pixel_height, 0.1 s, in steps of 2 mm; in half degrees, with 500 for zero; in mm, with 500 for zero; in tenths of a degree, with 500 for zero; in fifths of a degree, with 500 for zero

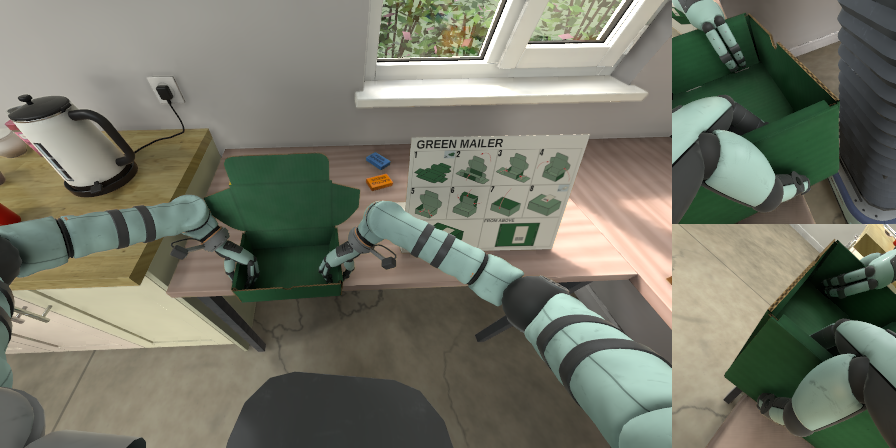R 3 567 283, 0 99 -16, -100 -1 -9, 16, tips 16 30 102, 18 58 104, 4 59 104. L -226 560 262, -1 86 -51, -99 -6 -8, 4, tips 12 -28 104, 17 -44 105, 4 -45 105. Base. Head 4 46. Camera 1407, 0 78 63, 100 1 0

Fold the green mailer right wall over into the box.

R338277419500500500485t500521491i499484495m500492498 L243284423499500500496t503473487i500515493m500510494 B500500500
